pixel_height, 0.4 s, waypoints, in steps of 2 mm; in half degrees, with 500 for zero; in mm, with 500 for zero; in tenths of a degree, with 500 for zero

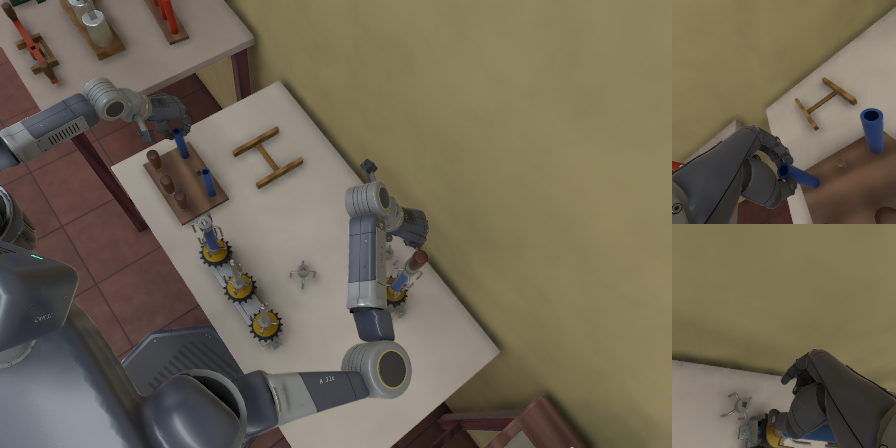R 255 1011 399, 1 100 -9, 99 0 16, 24, tips 15 20 124, 15 74 125, 6 44 74, -10 40 66, -21 40 59. L -294 1080 685, 0 100 0, -78 0 -63, 17, tips 15 -30 124, 24 -61 125, 6 -62 125, -10 -40 66, -22 -39 59. Base. Camera 1946, 9 92 38, 99 -10 0

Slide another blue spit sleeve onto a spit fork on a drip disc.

R400235468500500500501t500499500m500500500r500500499l500500500 L176132433500500500483t501487497i499508498m500504498r500500495l501499497 B500500500
